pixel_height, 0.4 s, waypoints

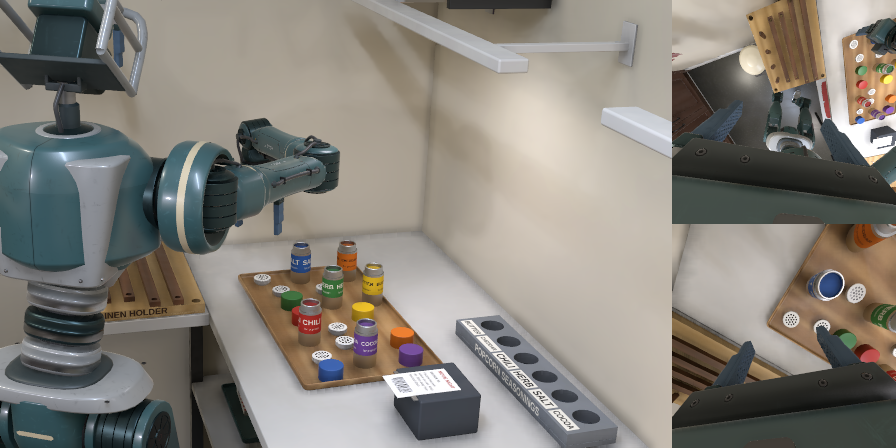R -139 792 2117, 3 100 7, 90 0 -43, 87. L -461 416 1991, 0 100 0, 97 0 -23, 110. Base. Camera 933, 1 35 94, 100 -4 0

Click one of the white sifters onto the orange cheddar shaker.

R257244092520500490463 L089058517 B500500500
